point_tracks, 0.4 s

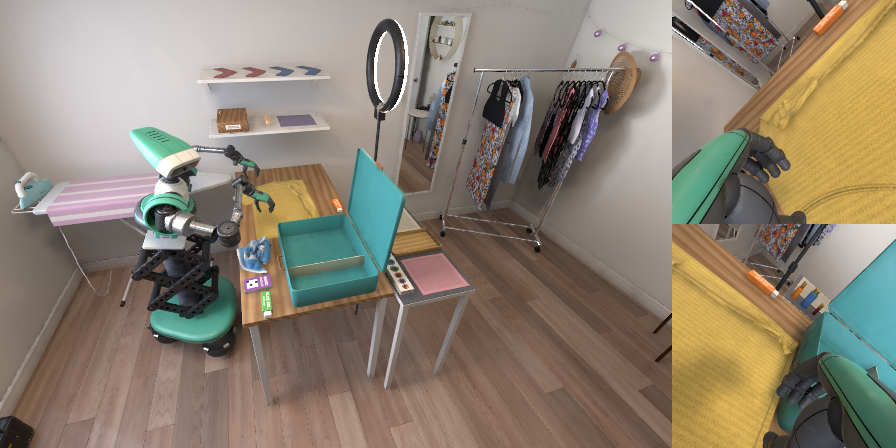R -397 -82 1748, 0 81 59, 96 -16 22, 39, tips 15 20 125, 21 74 125, 4 73 125, -12 74 122, -28 76 109. L -564 -321 2097, -4 72 69, -95 20 -26, 46, tips 15 -16 124, 21 -77 125, 4 -77 125, -12 -78 122, -28 -79 109. Base. Camera 1895, 2 -82 -58
0: (261.0, 189.6, 1.678)
1: (258.6, 209.2, 1.741)
2: (269.3, 207.6, 1.755)
3: (0.015, 0.020, 0.125)
4: (0.021, 0.074, 0.125)
5: (0.004, 0.073, 0.125)
6: (-0.012, 0.074, 0.122)
7: (-0.028, 0.076, 0.109)
10: (248.1, 159.6, 2.014)
11: (245.8, 175.8, 2.088)
12: (255.8, 174.3, 2.105)
13: (0.015, -0.016, 0.124)
14: (0.021, -0.077, 0.125)
15: (0.004, -0.077, 0.125)
16: (-0.012, -0.078, 0.122)
17: (-0.028, -0.079, 0.109)
base: (0.000, 0.000, 0.000)

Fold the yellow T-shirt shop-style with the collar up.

0: (256.6, 201.2, 1.714)
1: (254.4, 220.0, 1.778)
2: (264.9, 218.3, 1.791)
10: (242.1, 169.4, 2.039)
11: (240.1, 184.7, 2.117)
12: (250.0, 183.0, 2.134)
15: (0.004, -0.078, 0.125)
16: (-0.012, -0.078, 0.121)
17: (-0.027, -0.079, 0.110)
